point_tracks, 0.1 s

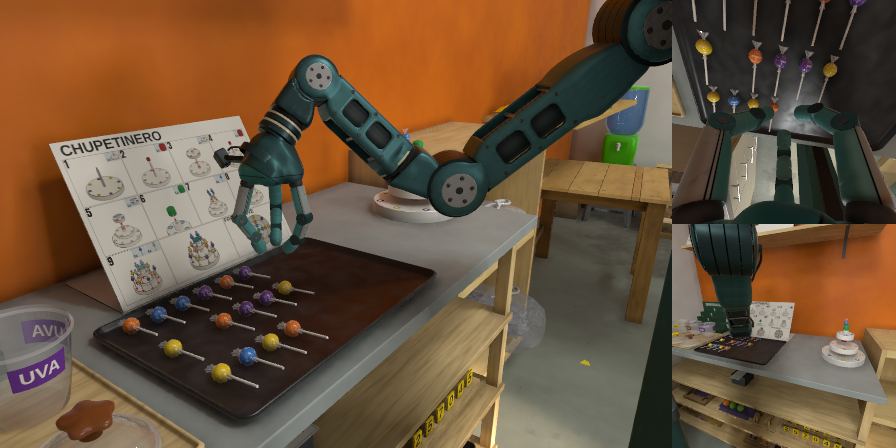R -92 26 785, 0 96 27, 84 -15 52, 29, tips 0 -23 153, 20 11 152, -20 11 152. Base. Camera 1237, -1 -94 -33
0: (270.9, 160.9, 0.753)
1: (258.9, 242.9, 0.773)
2: (288.2, 237.5, 0.798)
3: (0.000, -0.023, 0.153)
4: (0.020, 0.011, 0.152)
5: (-0.020, 0.011, 0.152)
base: (0.000, 0.000, 0.000)

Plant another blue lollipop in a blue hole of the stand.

0: (257.7, 178.3, 0.707)
1: (246.2, 265.1, 0.727)
2: (275.9, 257.5, 0.756)
4: (0.020, 0.012, 0.152)
5: (-0.020, 0.012, 0.152)
